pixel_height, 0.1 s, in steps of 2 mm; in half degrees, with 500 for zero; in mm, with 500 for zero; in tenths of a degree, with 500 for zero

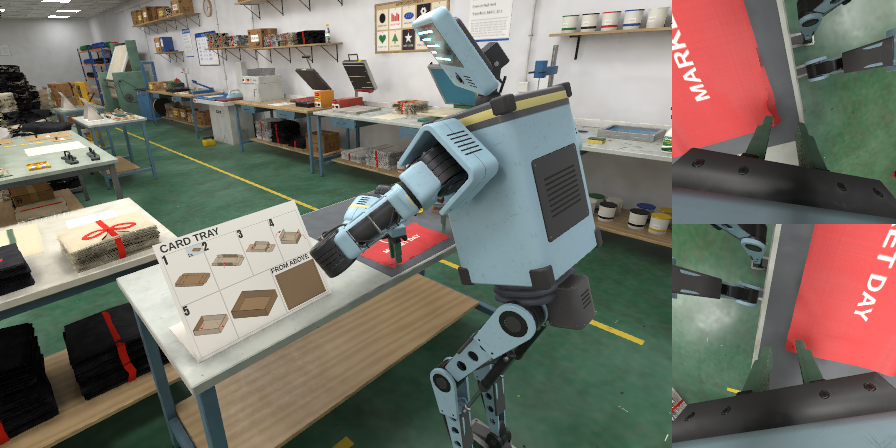R 391 628 1378, 2 99 -10, -92 6 40, 32. L 164 628 1170, 10 99 -4, 25 -6 -97, 32. Base. Camera 1474, -2 40 92, 100 5 0

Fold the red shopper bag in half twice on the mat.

R449217441505500501512 L395246441502500504511 B500500500
